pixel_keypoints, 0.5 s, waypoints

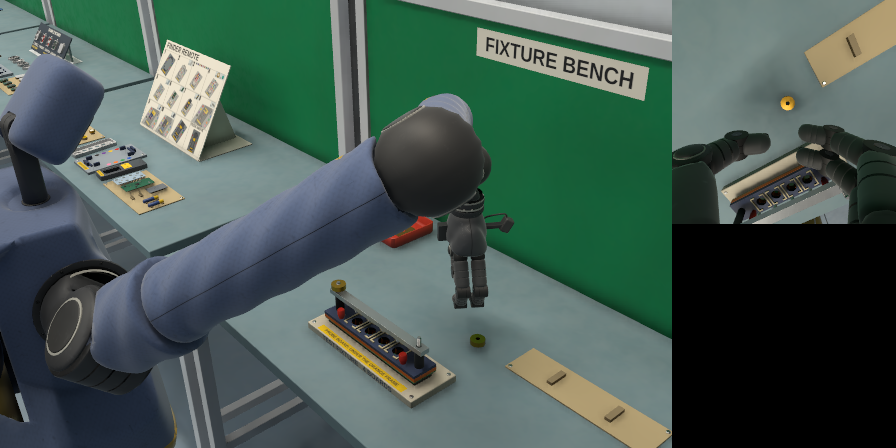R 236 130 1403, 5 87 49, 4 49 -87, 30, tips 0 -27 159, 15 26 160, -15 26 160. Base. Camera 927, -5 -87 -49

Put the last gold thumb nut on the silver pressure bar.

R641555512629627507650643515t500501499i500501499m500500500 B500500500
